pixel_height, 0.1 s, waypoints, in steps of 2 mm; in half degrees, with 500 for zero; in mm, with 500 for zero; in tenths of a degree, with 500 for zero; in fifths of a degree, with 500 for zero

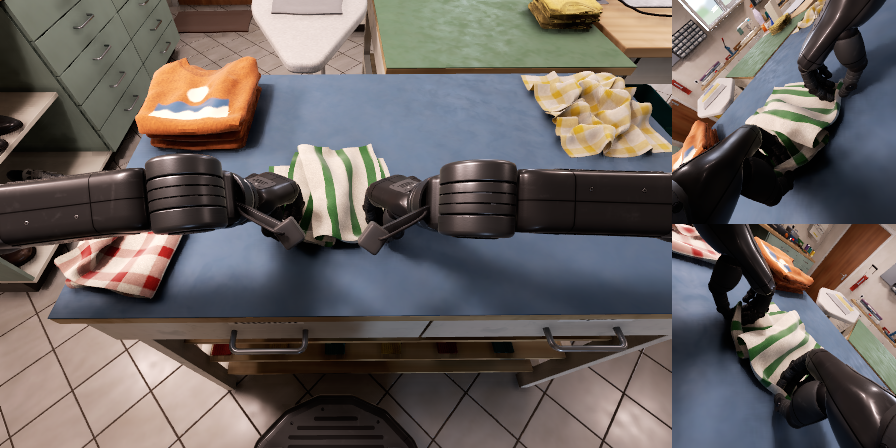R 74 430 291, -1 100 3, -44 -3 90, 7, tips 16 40 121, 21 61 124, 4 63 124, -12 61 122, -28 63 110. L -82 430 297, 1 100 3, -44 3 -90, 12, tips 16 -38 121, 21 -64 124, 4 -67 124, -13 -64 122, -28 -66 109. Base. Head 0 49. Camera 1305, 0 81 58, 100 0 0

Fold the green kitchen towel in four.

R382233436499500500496t500502499i500498499m500499500r500500500l500499500 L283231435500500500496t500499500i500503499m500501500r500501500l500502500 B500500500 E500499
